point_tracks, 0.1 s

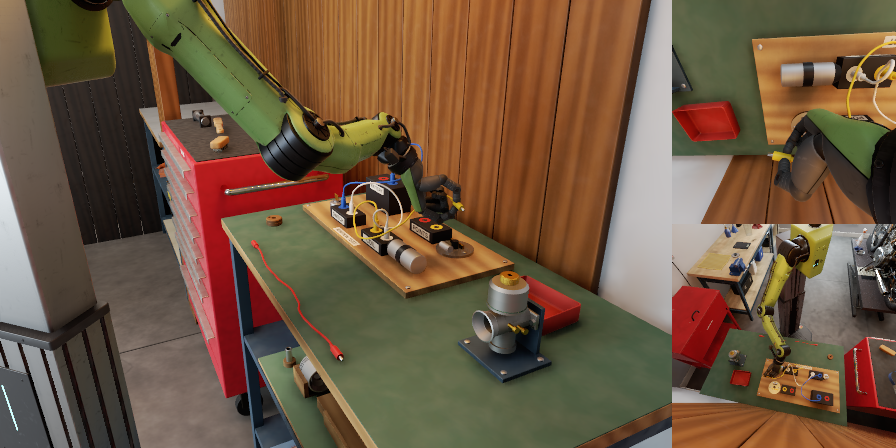R 256 -40 1049, 97 23 -10, -14 82 56, 1, tips 17 36 106, 19 58 107, 6 45 63, -10 43 56. Base. Camera 518, -3 -93 -38
0: (402.9, 190.3, 1.060)
1: (462.0, 199.2, 1.043)
2: (459.2, 207.7, 1.054)
3: (0.017, 0.036, 0.106)
4: (0.019, 0.058, 0.107)
5: (0.006, 0.045, 0.063)
6: (-0.010, 0.043, 0.056)
base: (0.000, 0.000, 0.000)

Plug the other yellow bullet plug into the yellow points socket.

0: (405.4, 188.4, 1.069)
1: (464.2, 196.6, 1.053)
2: (461.6, 204.3, 1.066)
3: (0.018, 0.041, 0.104)
4: (0.019, 0.054, 0.105)
6: (-0.010, 0.042, 0.056)
